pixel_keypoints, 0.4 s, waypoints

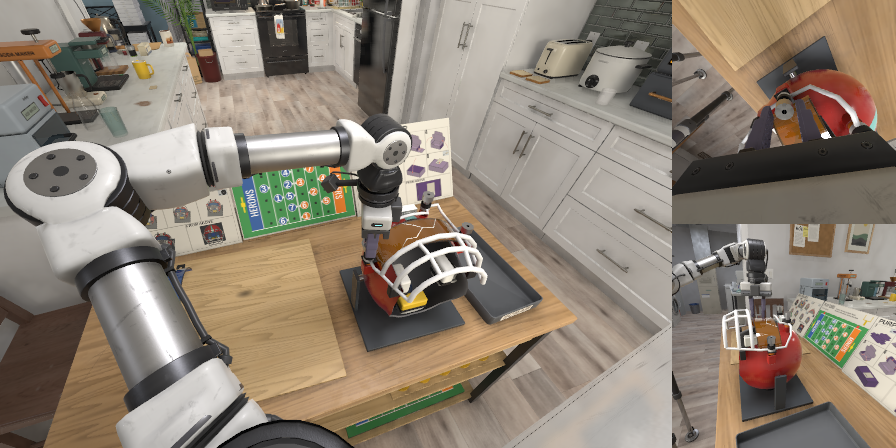R 70 41 573, 0 73 68, 6 -68 73, 32. Base. Head -25 43. Camera 700, 0 -73 -68

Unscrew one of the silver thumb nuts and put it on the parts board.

R539460501524538514542521489 B500500500 E499500
